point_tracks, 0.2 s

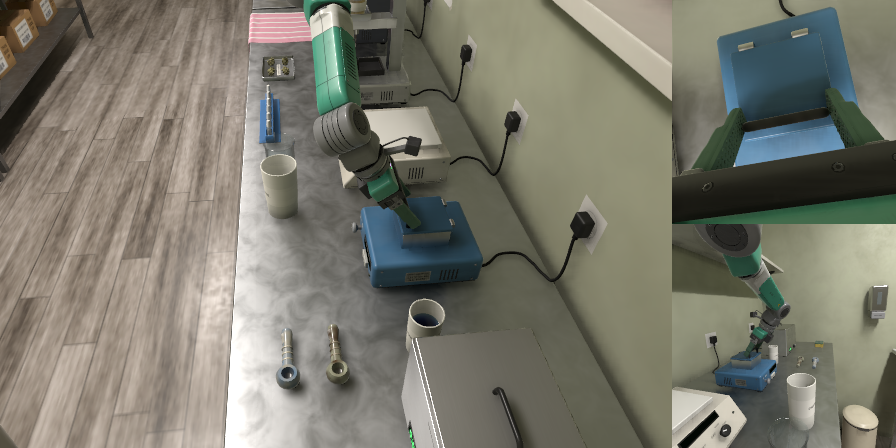R 140 -34 943, 58 55 60, 10 69 -72, 78. Camera 771, 0 -72 -69
0: (374.3, 167.4, 0.871)
1: (402.2, 189.4, 0.979)
2: (412.8, 222.7, 0.908)

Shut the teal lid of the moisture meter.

0: (373.9, 167.2, 0.871)
1: (401.0, 187.0, 0.984)
2: (413.1, 225.2, 0.903)
